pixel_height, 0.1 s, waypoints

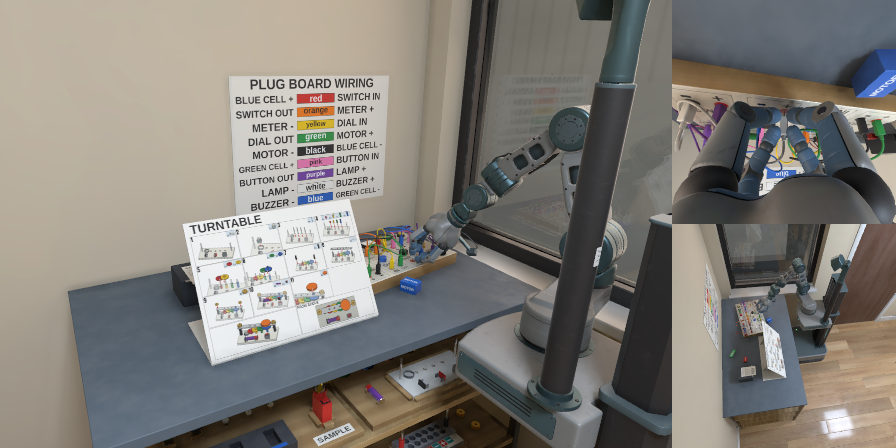R 253 543 1316, -50 78 38, -87 -44 -23, 16, tips 0 -18 158, 18 0 157, 0 17 156, -18 0 157. Base. Camera 610, 1 33 94, 100 -2 0

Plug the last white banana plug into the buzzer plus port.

R418253062500500500485m500483492r515500492 B500500500
